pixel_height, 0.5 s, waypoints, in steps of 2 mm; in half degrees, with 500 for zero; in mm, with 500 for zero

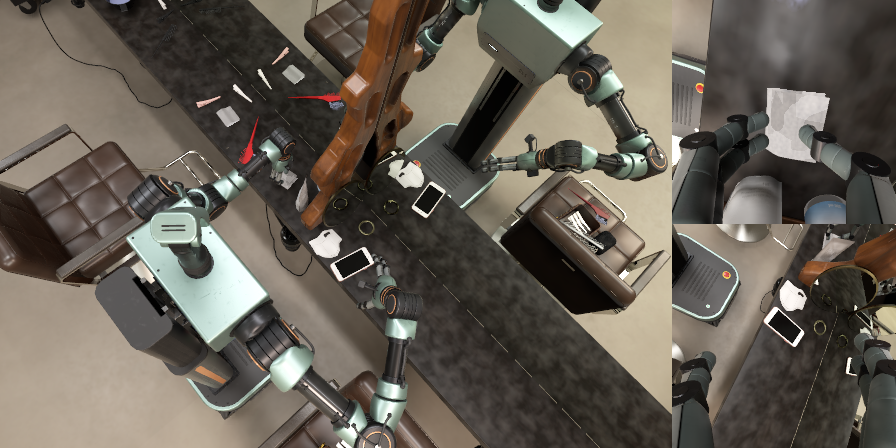R 210 1318 357, -22 85 48, 32 -40 86, 126, tips 0 -75 146, 12 74 147, -12 74 147. L -63 1604 842, -1 100 -2, 55 2 83, 28, tips 0 23 145, 12 -22 146, -12 -22 147. Camera 2367, 8 92 37, 100 -9 0

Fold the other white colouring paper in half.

R368281524500500501500t500500500i500500500m500500500 L283174377489500508500t500500500i500500499m500500500
